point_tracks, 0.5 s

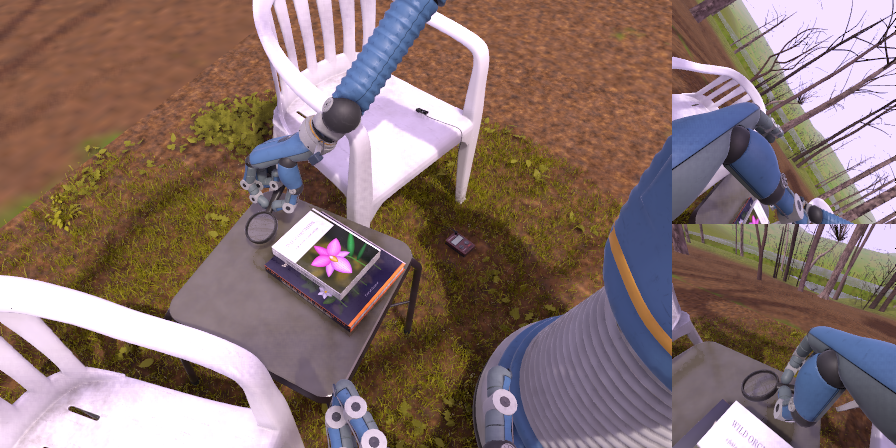R -161 -43 1239, -12 80 59, -91 -33 26, 0, tips 30 56 177, 33 90 180, 11 73 102, -19 69 90. L 101 195 581, -12 -81 57, 99 -8 10, 154, tips 26 17 196, 37 -167 199, 7 -168 200, -22 -169 194. Camera 1483, 0 -62 -78
0: (271.8, 163.1, 1.168)
1: (273.2, 206.7, 1.237)
2: (266.1, 204.1, 1.242)
3: (0.030, 0.056, 0.177)
4: (0.033, 0.090, 0.180)
5: (0.011, 0.073, 0.102)
6: (-0.019, 0.069, 0.090)
10: (448.5, 510.7, 0.512)
11: (495.1, 384.0, 0.589)
12: (348.2, 400.6, 0.572)
13: (0.026, 0.017, 0.196)
14: (0.037, -0.167, 0.199)
15: (0.007, -0.168, 0.200)
16: (-0.022, -0.169, 0.194)

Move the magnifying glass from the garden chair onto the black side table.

0: (265.3, 182.8, 1.230)
1: (266.0, 222.7, 1.300)
2: (259.1, 220.0, 1.305)
3: (0.031, 0.073, 0.170)
4: (0.036, 0.073, 0.170)
5: (0.011, 0.073, 0.101)
10: (448.3, 510.8, 0.512)
11: (495.1, 384.2, 0.589)
12: (348.2, 400.5, 0.572)
